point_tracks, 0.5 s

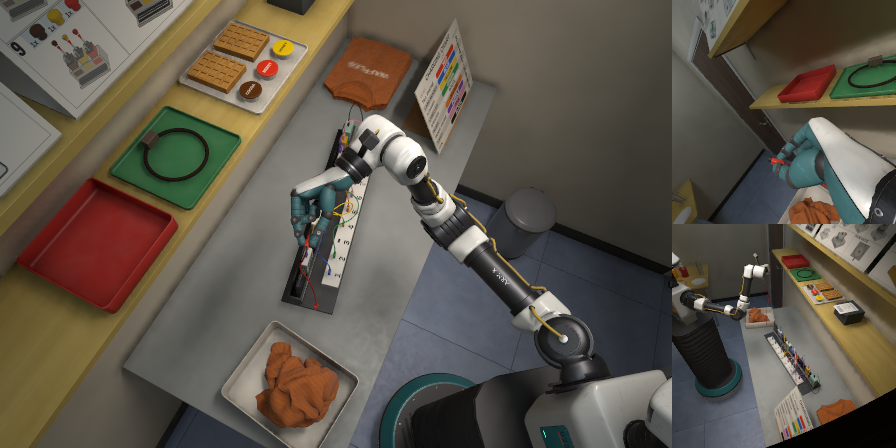R -51 27 758, -13 99 -4, -99 -12 4, 0, tips 16 37 124, 16 55 126, 6 45 63, -10 43 56, -22 42 50. Base. Camera 1352, 2 -45 -89
0: (314.7, 171.1, 0.763)
1: (311.6, 239.0, 0.758)
2: (300.4, 237.6, 0.759)
3: (0.016, 0.037, 0.124)
4: (0.016, 0.055, 0.126)
5: (0.006, 0.045, 0.063)
6: (-0.010, 0.043, 0.056)
7: (-0.022, 0.042, 0.050)
base: (0.000, 0.000, 0.000)

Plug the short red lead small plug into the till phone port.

0: (322.0, 193.1, 0.741)
1: (340.7, 260.5, 0.739)
2: (329.2, 262.8, 0.737)
3: (0.017, 0.048, 0.120)
4: (0.018, 0.045, 0.122)
5: (0.006, 0.045, 0.064)
base: (0.000, 0.000, -0.001)
